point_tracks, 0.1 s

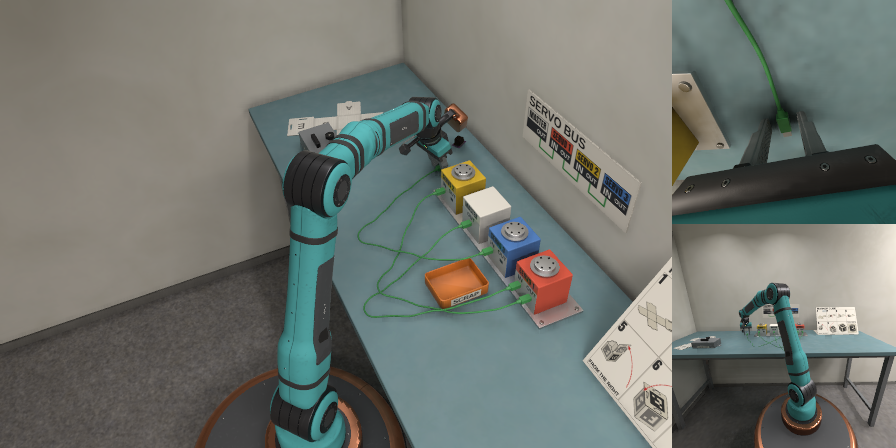R 313 -177 1846, 33 58 75, -54 -54 65, 36. Base. Camera 2000, -12 -71 -69
0: (430.1, 137.4, 1.757)
1: (444.7, 168.9, 1.828)
2: (432.8, 160.1, 1.865)
base: (0.000, 0.000, 0.000)

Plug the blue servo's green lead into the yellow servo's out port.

0: (430.0, 137.5, 1.757)
1: (441.1, 166.4, 1.839)
2: (436.1, 162.8, 1.854)
